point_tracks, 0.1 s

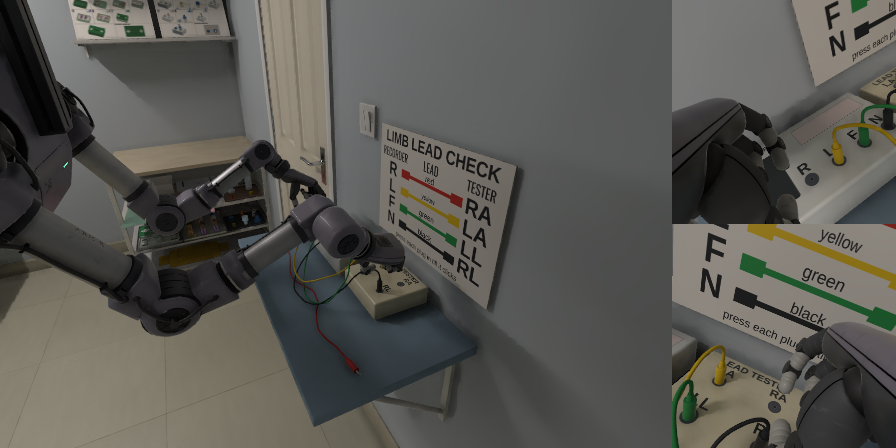R 102 99 813, 6 67 74, 89 -37 27, 12, tips 15 27 108, 23 66 110, 5 43 74, -11 40 66, -27 38 59. L -79 -45 1087, 19 96 22, -96 23 -15, 11, tips 15 -28 108, 23 -65 109, 5 -44 74, -11 -40 66, -27 -38 59. Base. Camera 1435, -3 -89 -46
0: (381.2, 231.8, 0.724)
1: (373.2, 268.3, 0.808)
2: (385.1, 262.7, 0.817)
3: (0.015, 0.027, 0.108)
4: (0.023, 0.066, 0.110)
5: (0.005, 0.043, 0.074)
6: (-0.011, 0.040, 0.066)
7: (-0.027, 0.038, 0.059)
10: (301.3, 170.1, 1.061)
11: (304.6, 209.5, 1.085)
12: (314.4, 207.3, 1.089)
13: (0.015, -0.028, 0.108)
14: (0.023, -0.065, 0.109)
15: (0.005, -0.044, 0.074)
16: (-0.011, -0.040, 0.066)
17: (-0.027, -0.038, 0.059)
base: (0.000, 0.000, 0.000)

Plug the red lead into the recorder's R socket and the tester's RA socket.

0: (370.4, 236.5, 0.702)
1: (370.3, 279.2, 0.774)
2: (381.5, 271.5, 0.785)
3: (0.016, 0.027, 0.108)
5: (0.005, 0.044, 0.074)
6: (-0.011, 0.041, 0.066)
10: (292.2, 170.1, 1.054)
11: (296.3, 207.9, 1.100)
12: (306.1, 205.6, 1.102)
16: (-0.012, -0.040, 0.065)
